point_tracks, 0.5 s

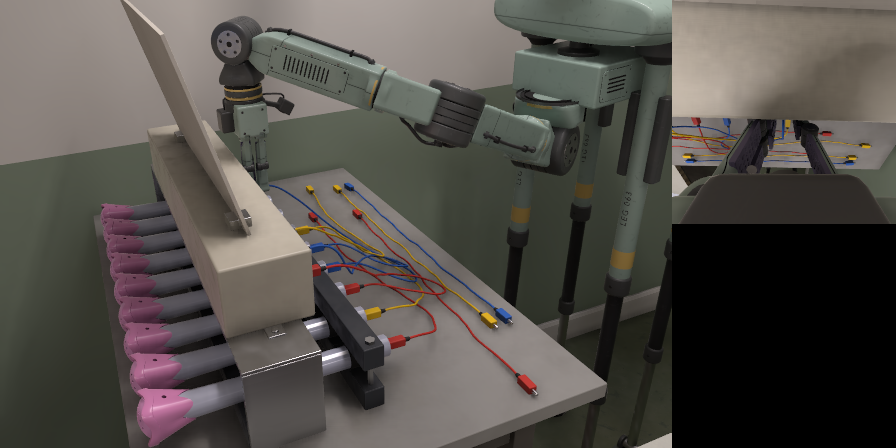R -149 -78 1109, 4 89 45, -41 -39 82, 20. Base. Camera 600, -4 -89 -45
0: (245.1, 114.6, 1.055)
1: (255.6, 183.3, 1.092)
2: (248.8, 175.8, 1.125)
base: (0.000, 0.000, 0.000)

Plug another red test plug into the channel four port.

0: (251.9, 99.2, 1.053)
1: (262.2, 169.0, 1.089)
2: (255.4, 161.2, 1.124)
